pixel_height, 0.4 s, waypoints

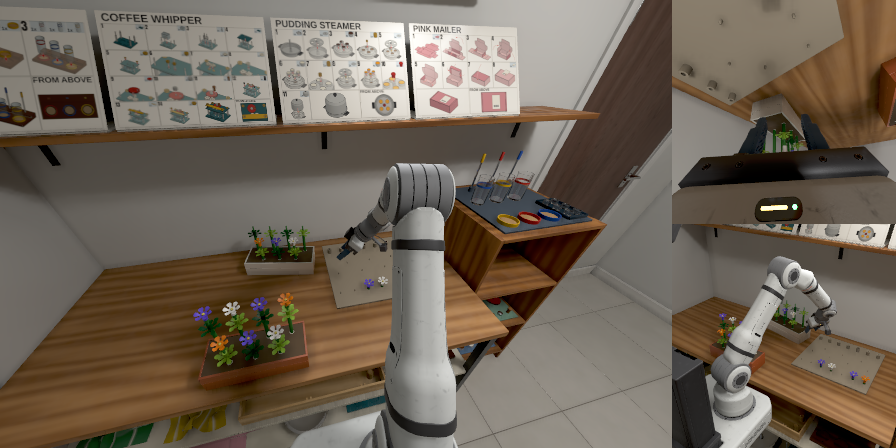R 26 582 661, -53 82 19, -32 1 -95, 49. Base. Camera 765, 0 56 83, 100 0 0

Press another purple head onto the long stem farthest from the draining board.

R368269112500445505500 B500500500
